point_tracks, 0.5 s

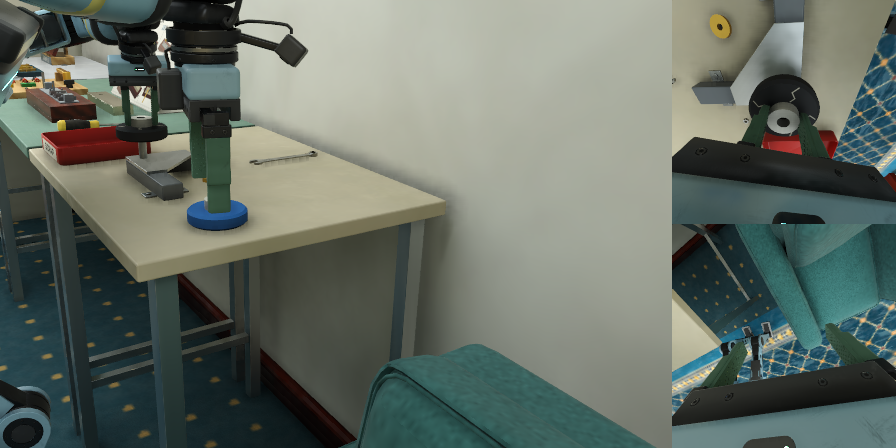R -130 -43 662, -3 94 35, 32 34 -88, 110. L -387 -210 1284, -10 87 49, -94 7 -33, 40. Base. Camera 380, 3 -94 -35
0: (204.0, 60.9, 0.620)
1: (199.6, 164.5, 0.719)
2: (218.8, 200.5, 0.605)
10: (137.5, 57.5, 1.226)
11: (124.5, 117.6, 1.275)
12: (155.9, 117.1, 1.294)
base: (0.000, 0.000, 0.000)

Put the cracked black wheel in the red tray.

0: (204.1, 61.0, 0.620)
1: (199.7, 164.6, 0.719)
2: (218.9, 200.6, 0.605)
10: (118.9, 40.1, 1.271)
11: (109.2, 99.2, 1.319)
12: (134.4, 98.2, 1.340)
